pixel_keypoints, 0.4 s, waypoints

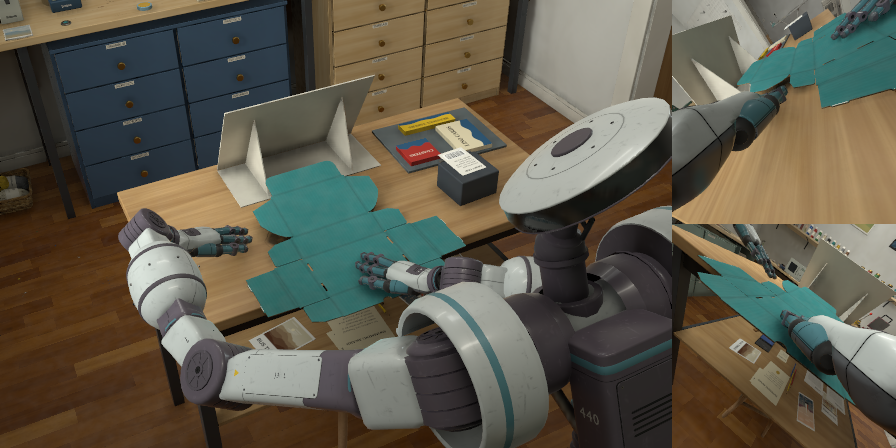R 138 188 1838, -16 63 76, -63 -66 41, 38, tips 73 128 92, 37 178 118, 6 193 121. L -298 117 1885, 11 71 70, -64 59 -50, 34, tips 73 -128 92, 37 -174 123, 6 -190 126. Base. Camera 2101, -2 -78 -62

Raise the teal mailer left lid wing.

R568574503563630503551612501t500500499i500497501m501494507 L365519500367582499385559501i500497496 B500500500
